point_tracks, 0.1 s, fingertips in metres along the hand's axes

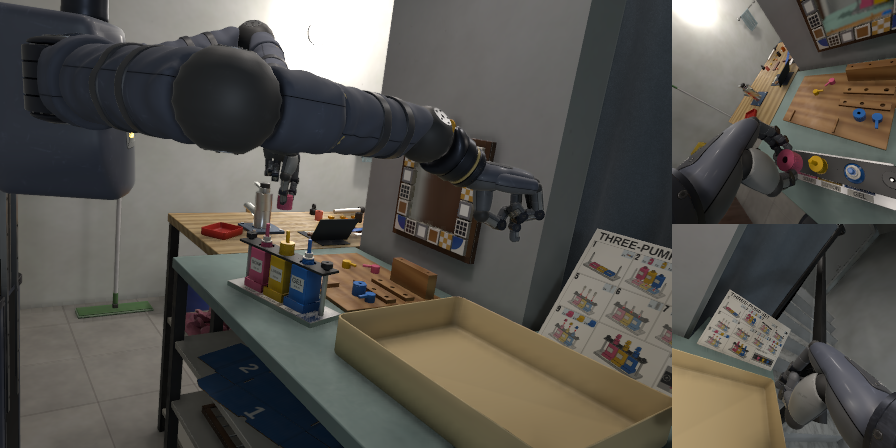R 264 16 804, 30 90 33, 92 -36 16, 0, tips 21 44 80, 18 47 124, 6 44 75, -10 40 66, -22 39 60. L -109 -60 1169, -13 97 22, -9 21 -97, 26, tips 15 -26 124, 24 -67 126, 6 -67 125, -10 -42 56, -22 -42 51. Base. Camera 456, 12 -97 -22
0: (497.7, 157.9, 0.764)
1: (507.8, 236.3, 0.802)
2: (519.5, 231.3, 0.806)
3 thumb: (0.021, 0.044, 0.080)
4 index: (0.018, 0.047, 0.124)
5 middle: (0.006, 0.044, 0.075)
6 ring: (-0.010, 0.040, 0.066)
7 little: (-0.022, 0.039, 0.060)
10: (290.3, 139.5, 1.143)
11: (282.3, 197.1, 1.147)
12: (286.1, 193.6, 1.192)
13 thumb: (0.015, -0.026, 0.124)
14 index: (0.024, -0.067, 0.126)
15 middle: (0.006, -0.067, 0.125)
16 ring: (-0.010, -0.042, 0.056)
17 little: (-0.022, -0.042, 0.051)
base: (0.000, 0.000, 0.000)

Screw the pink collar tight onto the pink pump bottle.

0: (497.3, 157.6, 0.766)
1: (507.4, 235.9, 0.804)
2: (519.1, 230.9, 0.807)
4 index: (0.018, 0.048, 0.125)
7 little: (-0.023, 0.038, 0.060)
10: (290.3, 139.6, 1.144)
11: (282.9, 196.5, 1.155)
12: (285.5, 194.2, 1.186)
13 thumb: (0.016, -0.037, 0.122)
14 index: (0.023, -0.061, 0.124)
15 middle: (0.006, -0.062, 0.124)
17 little: (-0.021, -0.042, 0.051)
base: (0.000, 0.000, 0.063)
